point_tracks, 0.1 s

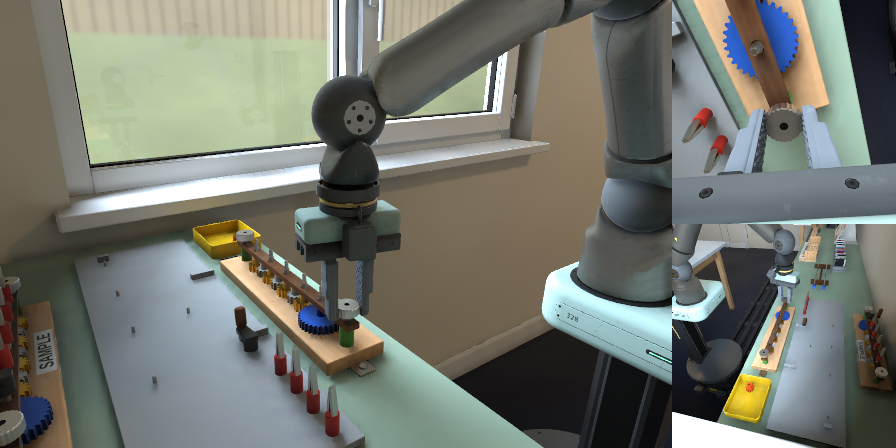R 13 97 548, 0 94 33, 94 -11 32, 28. Camera 1143, 0 -94 -33
0: (347.0, 208.6, 0.508)
1: (326.9, 308.1, 0.540)
2: (364.6, 301.5, 0.556)

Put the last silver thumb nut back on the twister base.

0: (346.1, 210.1, 0.510)
1: (336.7, 305.1, 0.551)
2: (353.7, 306.4, 0.548)
